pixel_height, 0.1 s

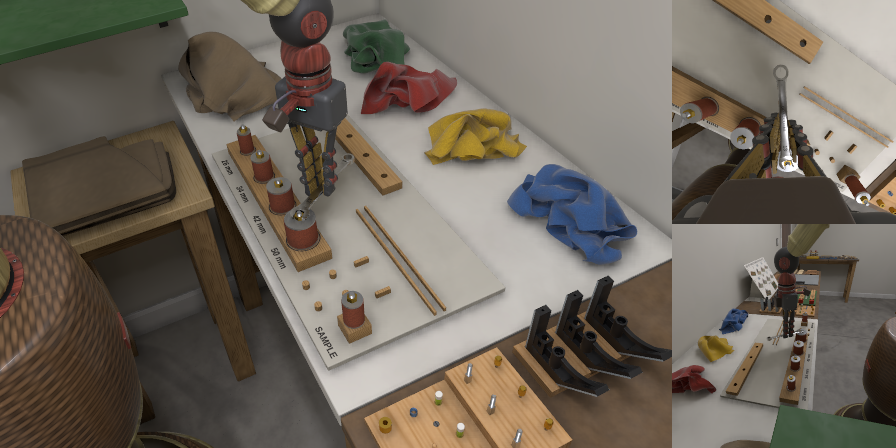R -68 606 733, 0 100 0, 85 0 -53, 13. Base. Camera 705, -5 69 72, 100 7 0

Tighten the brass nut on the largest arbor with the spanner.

R324182098500511500487 B500500500
